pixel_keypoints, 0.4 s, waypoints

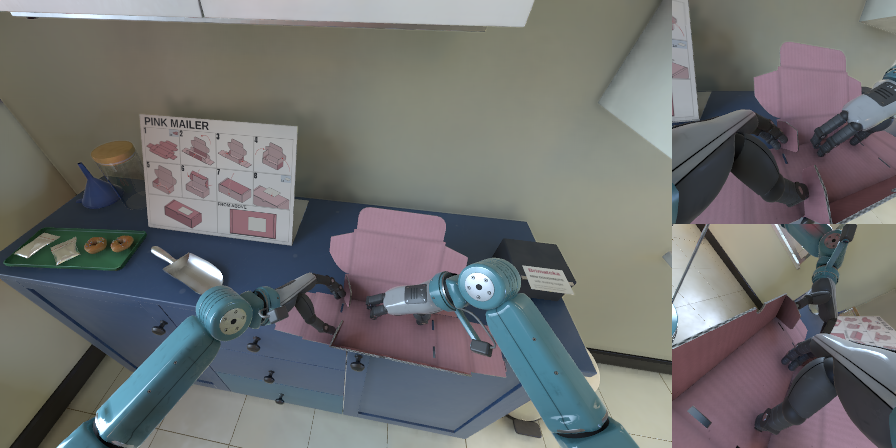R 127 193 585, 2 55 83, -98 -13 11, 81, tips 15 -1 124, 21 94 125, 4 94 125. L -3 176 573, 73 59 35, -21 67 -71, 66, tips 14 -6 124, 21 -88 125, 4 -88 125. Base. Head 10 44. Camera 1361, 0 -72 -69

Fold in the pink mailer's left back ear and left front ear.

R571616521580650518539638514t512516501i500492501m500499500 L455584501496661497505598509t503506501i500493500m500495500
